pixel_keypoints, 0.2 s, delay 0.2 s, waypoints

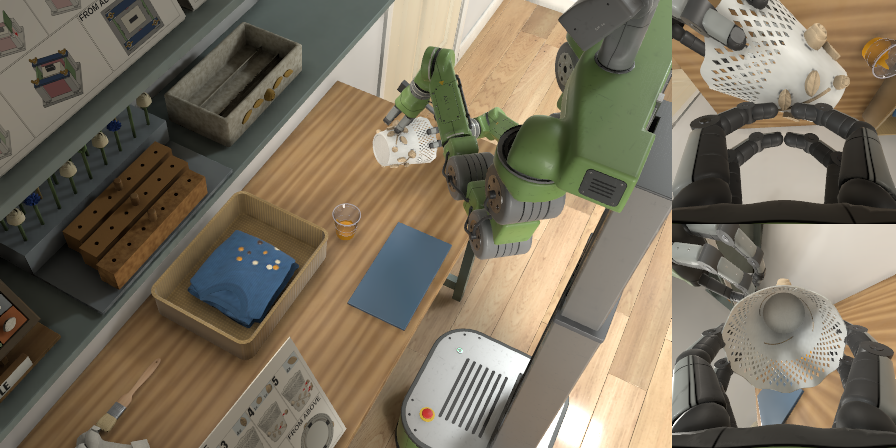R 227 -225 2027, -88 24 -40, -41 1 91, 112, tips 18 -64 147, 18 64 147, -18 64 147, -18 -62 147. L 160 -264 1962, -31 42 85, -59 62 -52, 12, tips 19 14 131, 18 -14 131, -18 -8 131, -18 8 131. Base. Camera 1606, 3 -62 -78

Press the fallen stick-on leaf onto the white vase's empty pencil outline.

R619362500593372504571378497t499527503i501456501m501458501r501536501 L580307504557351503566338505t500504500i500496500m500490500r500510500 B500500500
